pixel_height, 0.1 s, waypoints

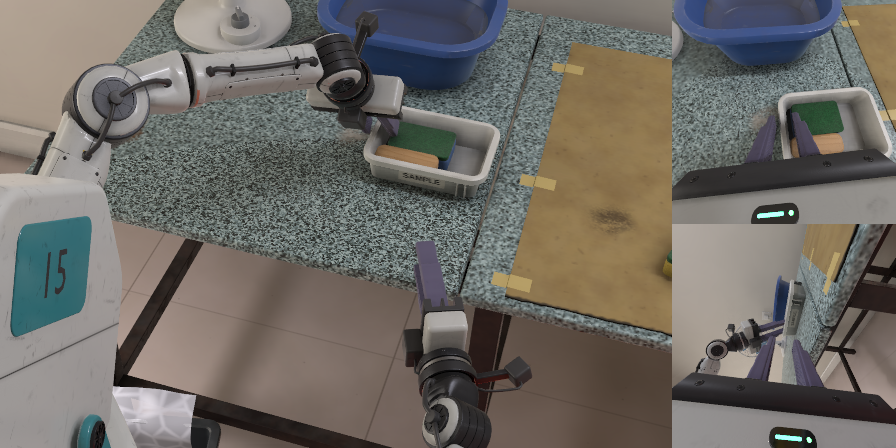R 117 953 893, -7 0 100, 0 100 0, 32. L 67 956 1179, 27 81 52, 94 -11 -31, 31. Camera 1004, 0 70 71, 100 0 0

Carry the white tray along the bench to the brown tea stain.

R424261052499500500500 L379125048500500500473
